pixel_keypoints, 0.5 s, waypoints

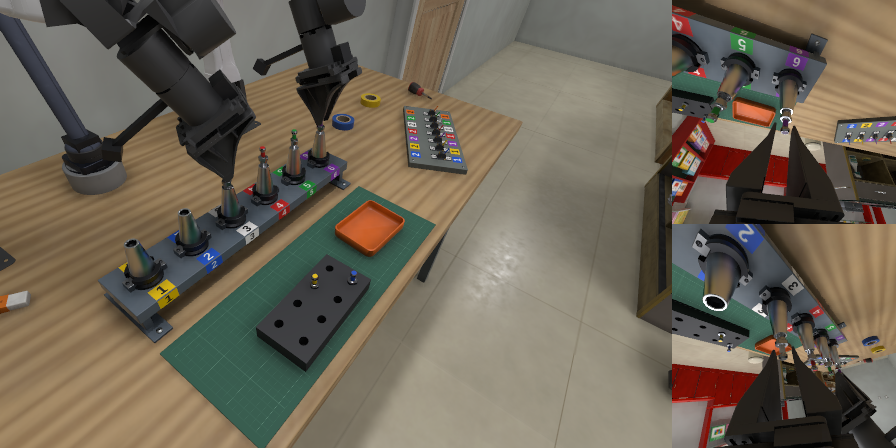R -170 -81 529, 42 48 77, -41 -66 63, 21. L -30 -207 677, 29 82 49, 51 -56 65, 20. Camera 472, 9 -72 -69

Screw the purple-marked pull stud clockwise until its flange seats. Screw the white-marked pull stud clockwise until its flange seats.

R352363443395423521382418477 L459256442482336490486343511
